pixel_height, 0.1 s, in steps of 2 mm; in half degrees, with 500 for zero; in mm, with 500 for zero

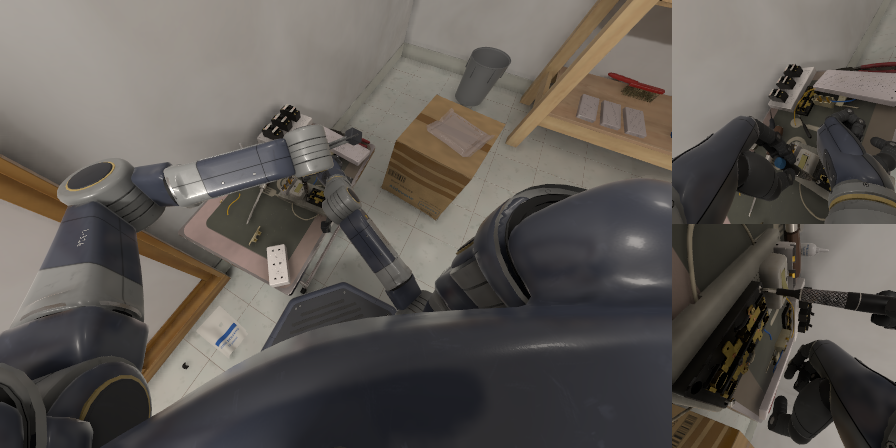R 17 559 449, 48 59 65, -80 0 60, 13, tips 18 27 106, 18 67 108, 7 44 74, -10 40 66, -21 39 59. L -84 472 374, -1 100 4, 46 4 -89, 5, tips 14 -37 123, 24 -54 125, 7 -59 126, -10 -43 56, -22 -42 51. Camera 1082, 0 90 44, 100 0 0

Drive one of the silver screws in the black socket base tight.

R340172262500500500501t500500500m500500500r500500500l500500500 L303174305499447501495t503485495i499504498m499510496r500501500l501501501
